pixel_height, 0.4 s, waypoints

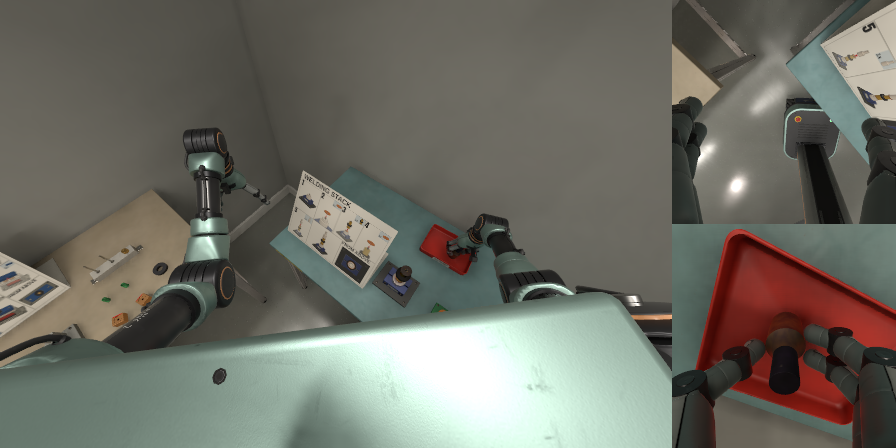R 498 850 364, 4 100 6, -99 3 14, 31, tips 0 -24 146, 12 24 147, -12 24 146. L -300 589 419, 0 100 0, 99 0 12, 126, tips 0 75 145, 12 -74 147, -12 -74 147. Base. Camera 900, 0 86 50, 100 0 0

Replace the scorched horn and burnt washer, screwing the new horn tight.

R466241160497500503526t500486500i500513500m500513500 L242203311500500500500 B500500500
